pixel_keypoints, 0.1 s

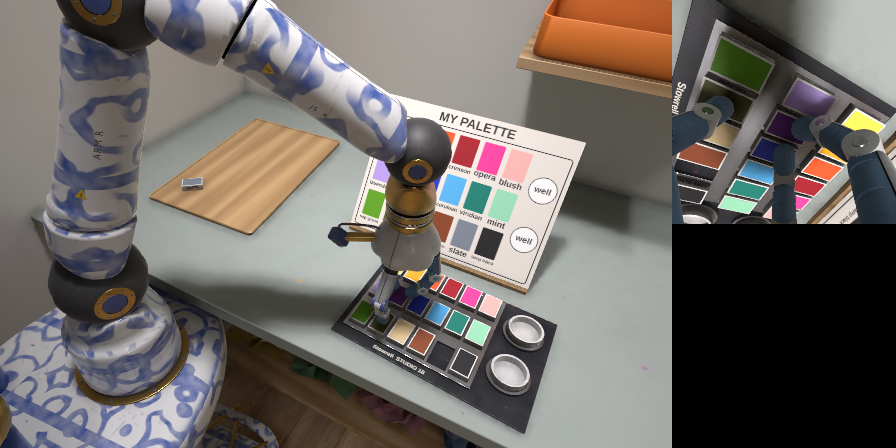R 96 99 670, 3 71 71, 54 -60 59, 39, tips 0 -52 146, 13 8 147, -13 8 146. Base. Camera 540, 4 -77 -64

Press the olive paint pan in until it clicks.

R568522512551626509570582512t500500500i499500500m500500500
